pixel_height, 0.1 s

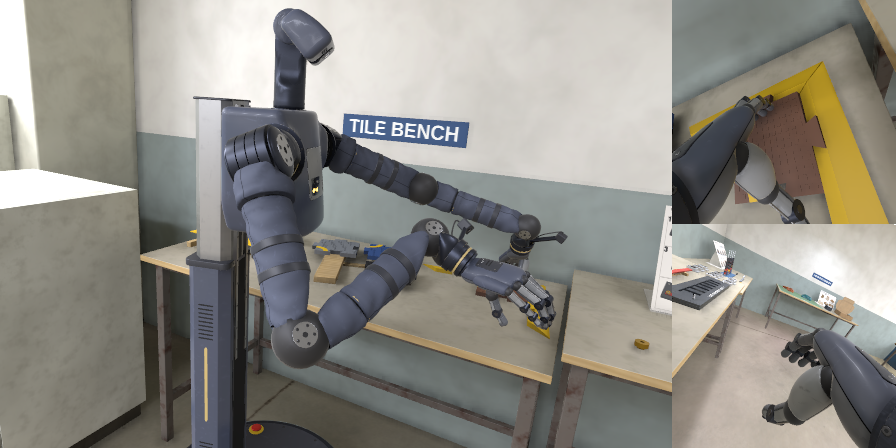R 365 346 771, 49 87 -9, 64 -43 -63, 70, tips 15 4 124, 21 89 125, 4 89 126, -12 89 121, -28 91 108. L 589 496 1328, 3 99 -14, -13 -14 -98, 96, tips 15 37 106, 21 -130 107, 4 -131 108, -12 -130 104, -31 -125 83. Base. Camera 530, 2 24 97, 100 -6 0

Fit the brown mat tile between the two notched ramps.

R524317184i500500500m500500500r500500500l500499500 L516288028500500500500t500500500i500500499m500500500r500500500l501500501 B500500500
